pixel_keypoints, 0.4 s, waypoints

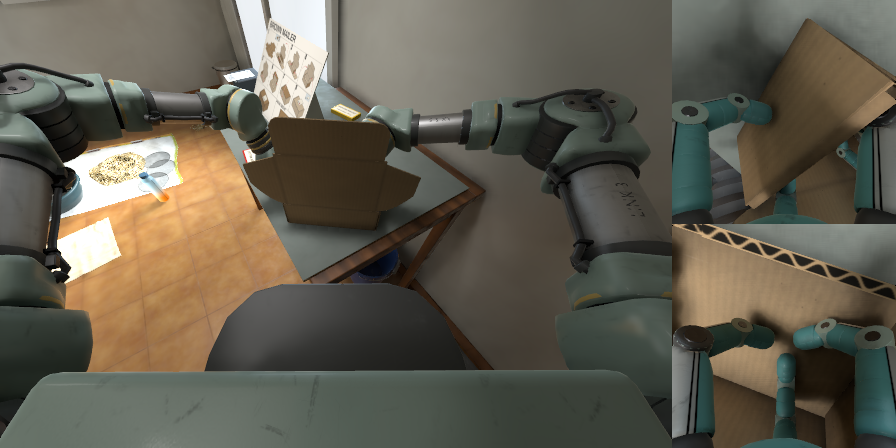R 31 -59 634, -23 50 84, 90 43 -1, 20, tips 0 -18 133, 15 9 132, -14 11 132. L -106 -84 616, 38 62 68, 56 -74 37, 24, tips 0 21 132, 18 -10 132, -17 -6 131. Base. Head 0 54. Camera 494, 0 -59 -81

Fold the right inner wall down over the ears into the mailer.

R523428511502465509517476509t500500500i502504503m491501506 L434409531464454514459464527t500492500i501500500m508502501 B500500500 E499500
